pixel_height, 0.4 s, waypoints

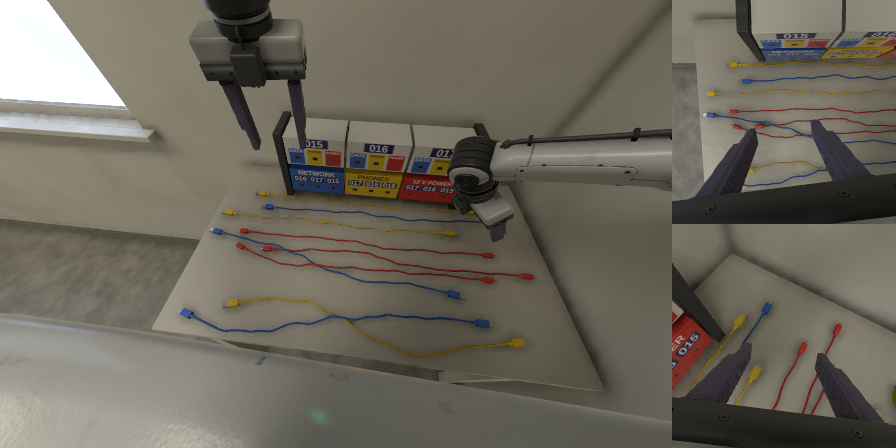R 361 438 329, 56 81 16, 26 1 -97, 88. L -104 241 364, 1 99 14, 100 -1 2, 74. Base. Camera 575, 0 81 59, 100 0 0

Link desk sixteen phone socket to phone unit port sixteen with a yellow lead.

R478215113503490494447 L271160252523474501459 B500500500
